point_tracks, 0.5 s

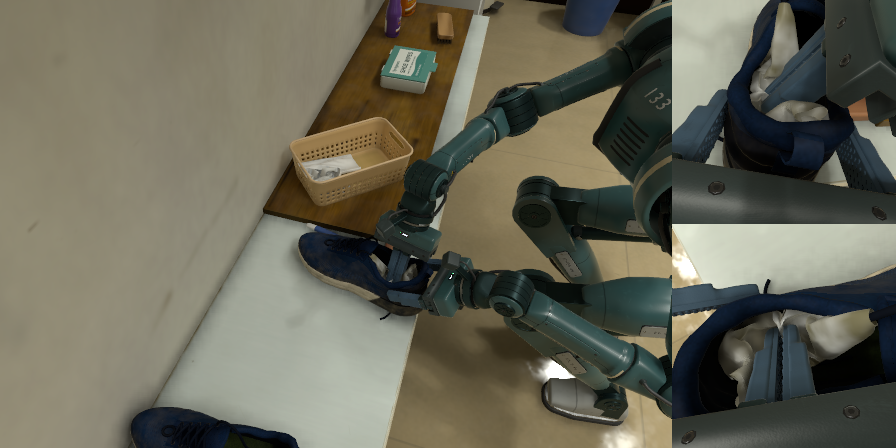R 113 103 984, -21 86 47, -84 -40 36, 2. L 134 107 976, -74 -4 67, 54 -62 57, 80. Camera 842, 0 -68 -73
0: (410.5, 222.9, 0.928)
1: (398.0, 278.5, 0.980)
2: (388.1, 273.5, 0.988)
10: (461.3, 286.3, 0.896)
11: (416.4, 261.3, 1.005)
12: (392.2, 296.8, 0.948)

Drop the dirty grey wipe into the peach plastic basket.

0: (417.3, 192.5, 0.888)
1: (404.3, 252.3, 0.940)
2: (393.4, 247.0, 0.948)
10: (461.2, 286.4, 0.896)
11: (415.3, 263.0, 1.002)
12: (393.4, 295.0, 0.951)
